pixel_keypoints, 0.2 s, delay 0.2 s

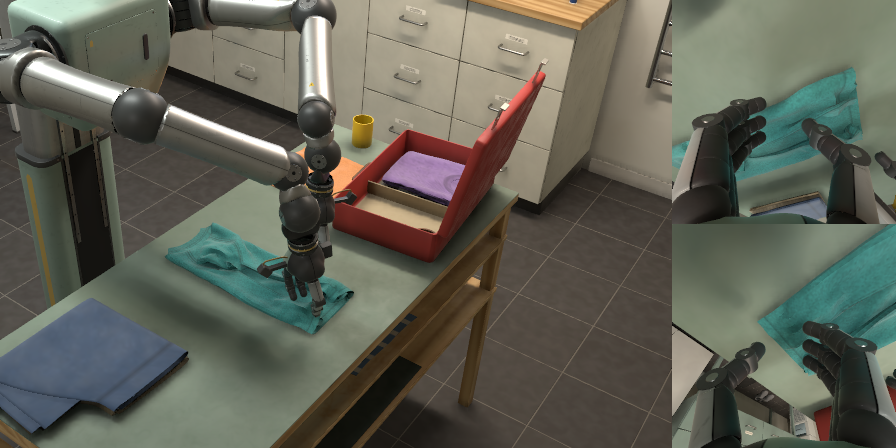R -55 155 1723, 6 76 65, -44 -56 70, 43, tips 0 -31 146, 23 30 147, 0 30 147, -23 30 147. L -52 58 1851, -10 86 49, 45 48 -75, 41, tips 0 30 145, 23 -29 147, 0 -29 146, -23 -29 147. Base. Camera 1190, 5 -82 -58

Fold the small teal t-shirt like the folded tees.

R472551500485628501464601500t500500500i500500500m500500500r500500500 L500481488505564488485542487t500501500i500499500m500499500r500499500
